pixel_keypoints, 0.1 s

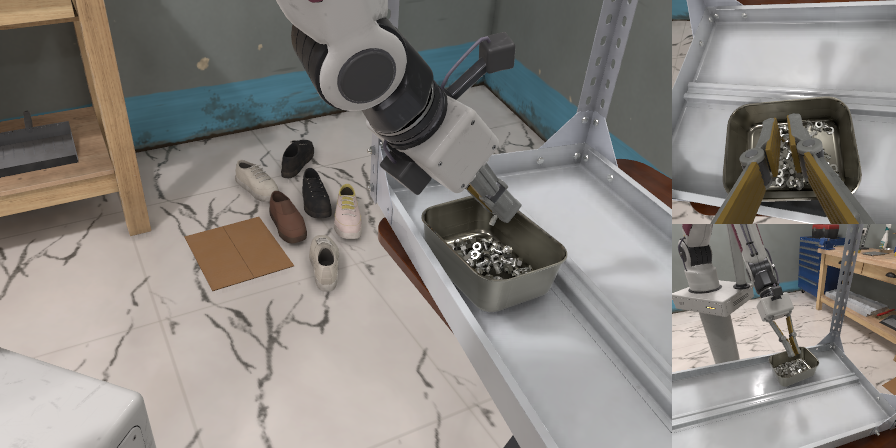R 171 -24 659, 59 38 71, 53 49 -70, 10. Camera 1194, 0 -82 -57

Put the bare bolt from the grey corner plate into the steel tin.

R607400512650468508667485513
